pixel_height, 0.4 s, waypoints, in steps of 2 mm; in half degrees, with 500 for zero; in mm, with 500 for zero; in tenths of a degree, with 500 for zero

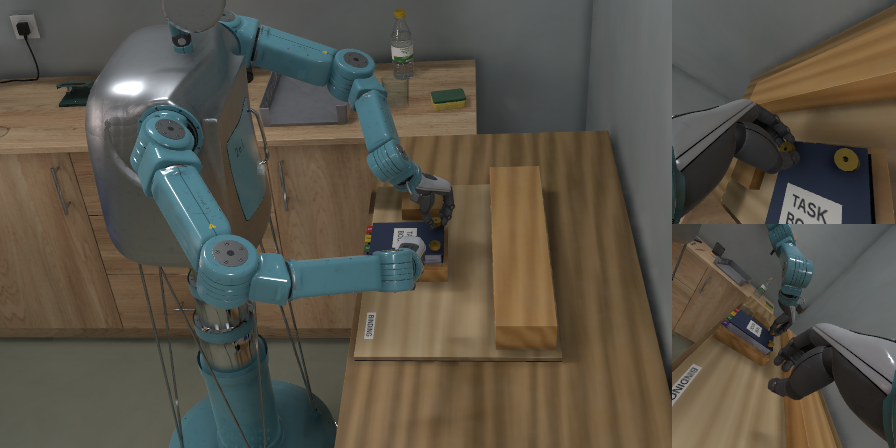R 33 1137 1405, 11 94 33, 29 -35 89, 21, tips 15 29 125, 24 64 126, 6 65 125. L 98 1205 1672, 1 100 0, -80 0 -60, 14, tips 17 -33 124, 24 -60 125, 6 -62 125. Base. Camera 2138, -6 58 81, 99 10 0

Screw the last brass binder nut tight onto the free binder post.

R412275500500500500501t499500500i500500500m500500500 L436220466500605500486t498485495i499506498m499507497 B500500500
